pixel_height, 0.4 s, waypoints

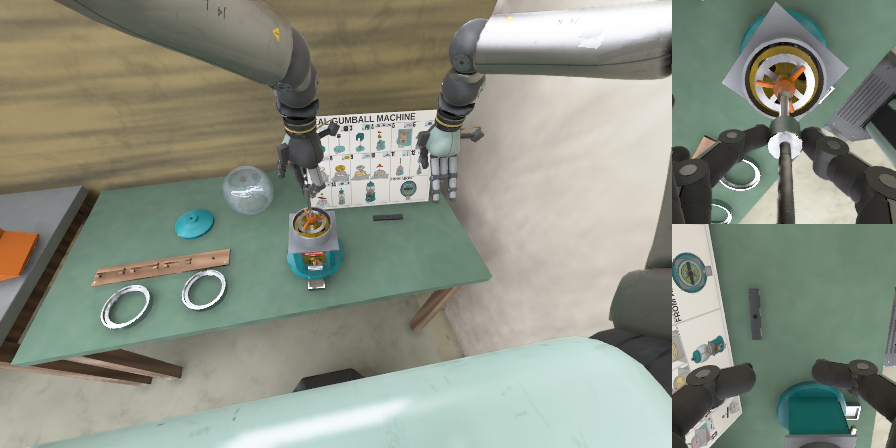R 250 462 518, 0 100 0, 15 1 -99, 35, tips 0 -28 129, 23 99 132, 0 26 131, -23 103 129. L -68 418 424, -1 100 -1, 63 0 -77, 19, tips 0 20 144, 23 -81 144, 0 -17 146, -23 -78 145. Base. Camera 727, 0 80 60, 100 0 0

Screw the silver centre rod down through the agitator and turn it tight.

R427173265500500500501t500500500i500504496m500500500r500500500 L306186309500540499485t500489496i500500500m500517493r500500500 B500500500
